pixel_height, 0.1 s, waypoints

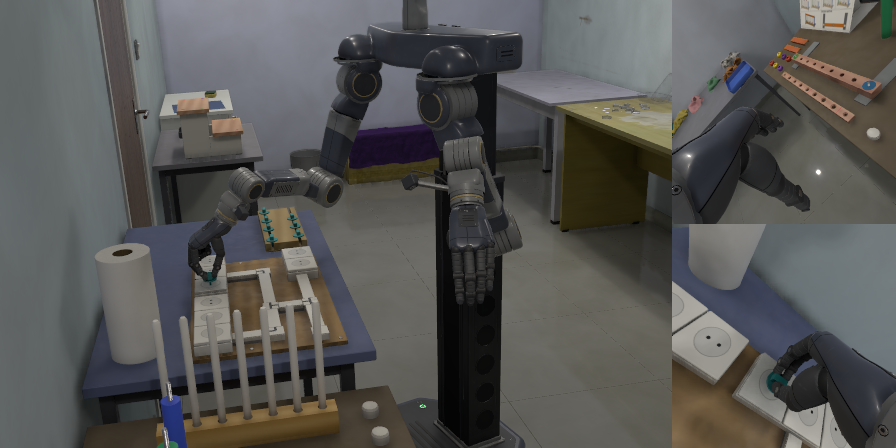R -350 700 1715, -1 100 0, -97 -1 -24, 6, tips 16 35 123, 24 57 125, 6 56 124, -10 43 56, -22 42 51. L 194 556 1251, 0 100 0, 8 0 100, 96, tips 15 12 123, 21 -106 124, 4 -106 125, -13 -107 122, -28 -104 102. Base. Camera 772, -2 33 95, 100 6 0

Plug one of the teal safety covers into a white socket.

R208273069500500500494t501515495i499493498m499494497r500500500l501499501 L460283215500501500500 B500500500
